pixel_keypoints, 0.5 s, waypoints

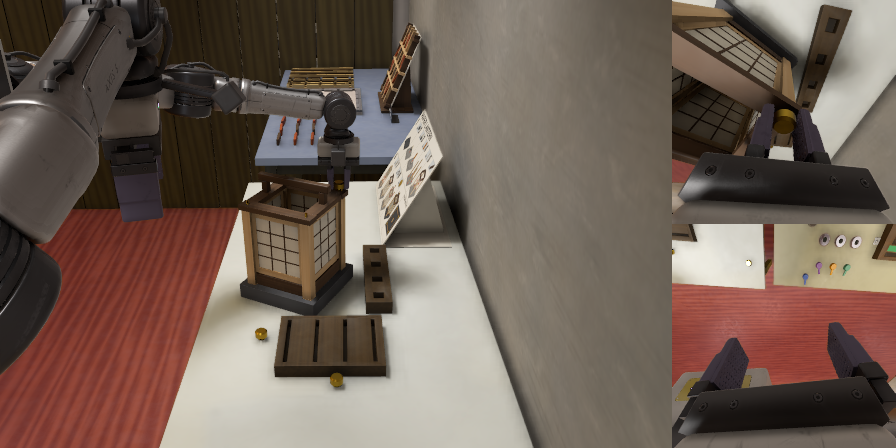R -203 -39 667, 1 89 45, 24 43 -87, 94. L 7 -99 1489, 0 89 45, 100 1 -3, 25. Base. Camera 854, -2 -89 -45

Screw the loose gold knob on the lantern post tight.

R288275499 L501368502508443497495437508
